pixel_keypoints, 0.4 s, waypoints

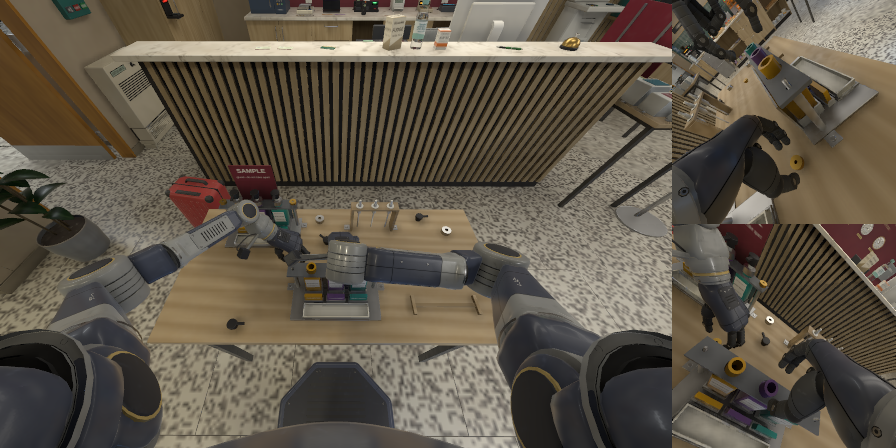R 1 101 616, 0 61 79, -1 -79 61, 48, tips 15 14 125, 23 78 126, 6 77 126, -10 40 66, -21 39 59. L -147 122 765, 0 61 79, -99 -10 7, 44, tips 15 -17 124, 24 -76 125, 6 -76 125, -10 -40 66, -21 -39 59. Base. Head 0 52. Camera 724, 0 -61 -79

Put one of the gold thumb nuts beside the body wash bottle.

R532493488531547495522520485t500505500i500497500m500498499r499500500l500500500 L450523496448556483463546510t500500500i500500500m500500500r500500499l501500499 B500500500
